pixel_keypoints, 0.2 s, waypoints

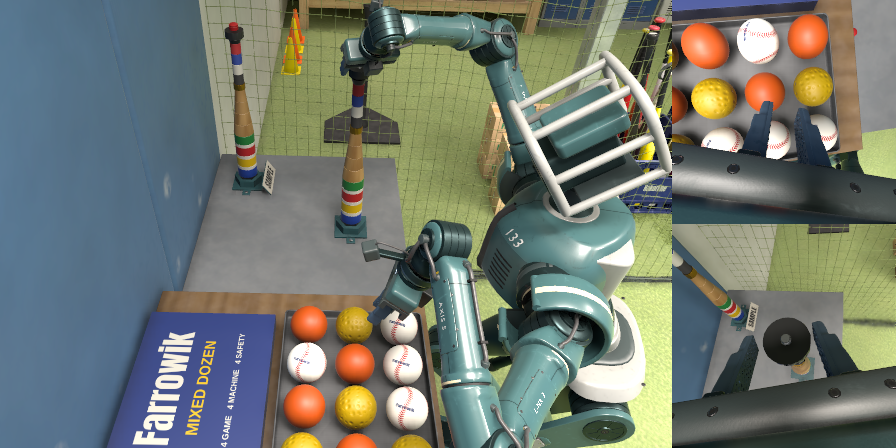R 51 -348 1233, -21 8 97, 96 -17 22, 59. L 72 148 950, -42 58 70, 34 -62 71, 24. Base. Camera 1030, 2 -75 -66

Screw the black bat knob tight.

R548232511507273494534260509 L576573500 B500500500
